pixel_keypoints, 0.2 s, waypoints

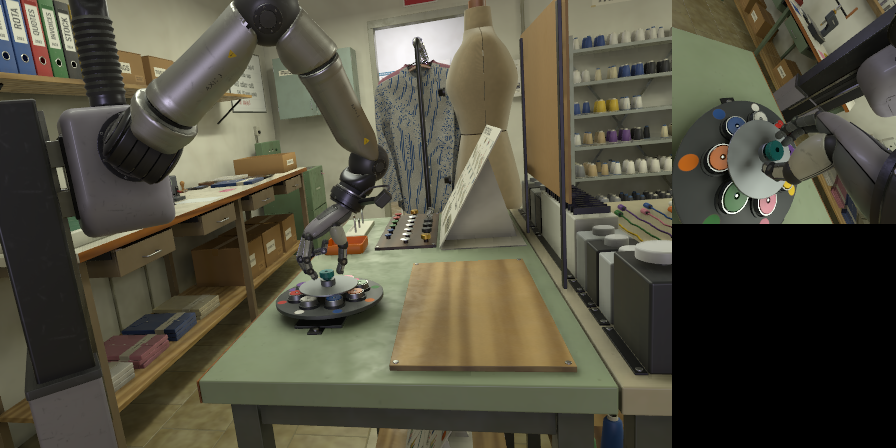R -17 81 845, 11 98 19, -98 14 -16, 33, tips 12 16 104, 20 62 105, 5 62 105, -8 34 55. Base. Camera 304, -11 -97 -20

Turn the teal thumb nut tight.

R482467500502564500477571500t500500500i500500500m500500500r500500500 B500500500
